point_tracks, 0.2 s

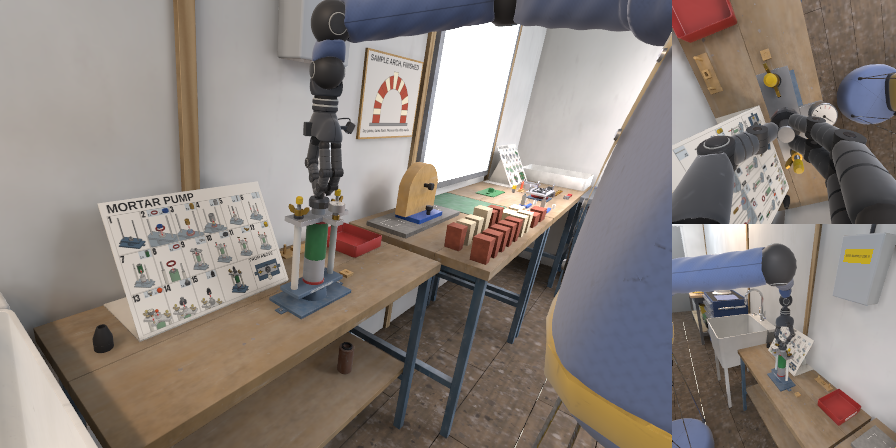R -39 -94 930, -8 93 35, 48 34 -81, 12, tips 0 -18 177, 15 15 178, -15 17 178. Base. Camera 528, 9 -94 -33
0: (322.3, 135.6, 0.888)
1: (316.3, 183.3, 0.942)
2: (322.2, 186.7, 0.917)
3: (0.000, -0.018, 0.177)
4: (0.015, 0.015, 0.178)
5: (-0.015, 0.017, 0.178)
base: (0.000, 0.000, 0.000)

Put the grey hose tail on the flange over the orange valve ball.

0: (322.8, 135.4, 0.888)
1: (319.8, 183.8, 0.939)
2: (320.2, 185.9, 0.920)
3: (0.000, -0.009, 0.174)
4: (0.015, 0.008, 0.175)
5: (-0.015, 0.008, 0.175)
